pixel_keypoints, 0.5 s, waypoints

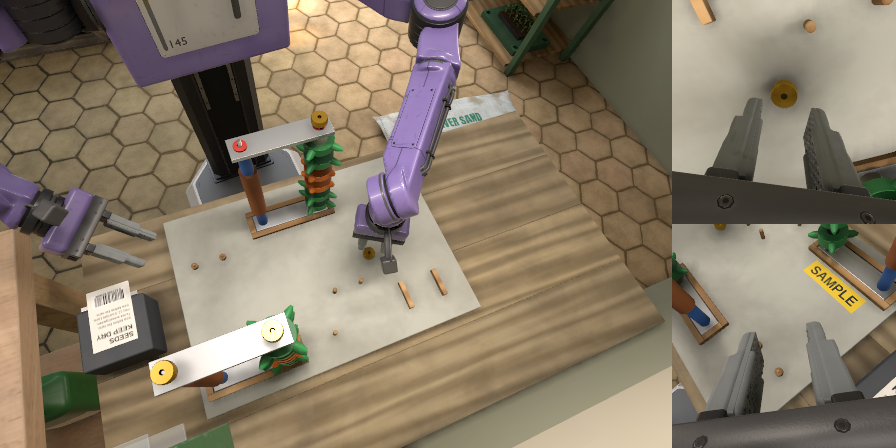R -320 40 604, 71 40 57, -17 90 -41, 36. L 76 40 755, -6 40 91, -99 -16 1, 35. Base. Camera 786, 6 -40 -91

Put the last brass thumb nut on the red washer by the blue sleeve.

R222491500 L541510575 B500500500
